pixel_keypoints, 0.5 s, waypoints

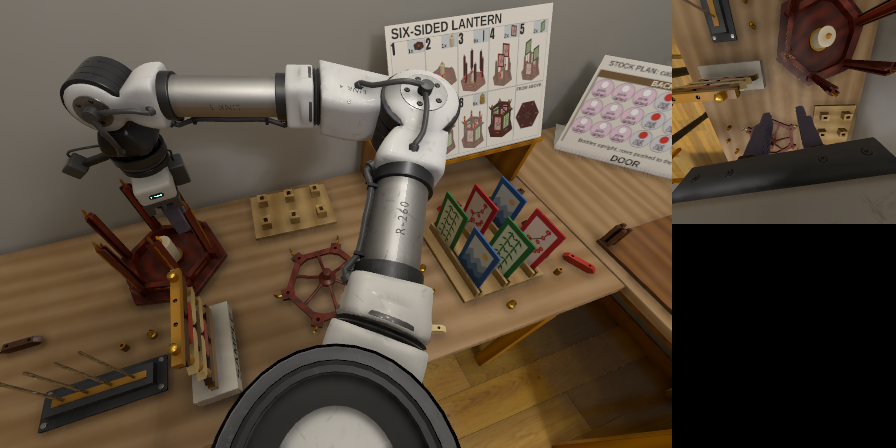R -270 -12 539, -1 62 79, -45 -70 55, 33. Base. Head 0 52. Camera 677, 0 -62 -79

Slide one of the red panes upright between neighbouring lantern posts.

R454402539460498530463464535 B500500500 E500499
